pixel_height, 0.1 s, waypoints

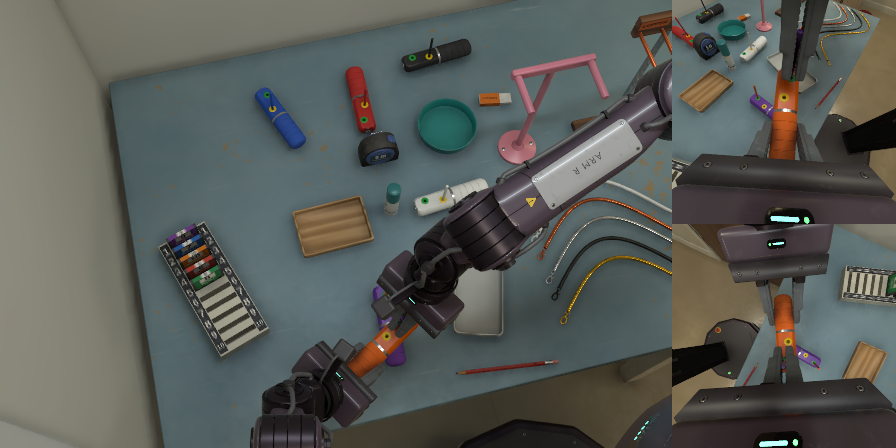R 90 1114 290, -23 95 -22, -69 0 72, 4. L 43 1169 250, 51 71 49, 69 0 -72, 34. Base. Camera 1326, 0 93 37, 100 0 0

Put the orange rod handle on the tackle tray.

R399325208500501499496 L365360157500500500466 B500500500
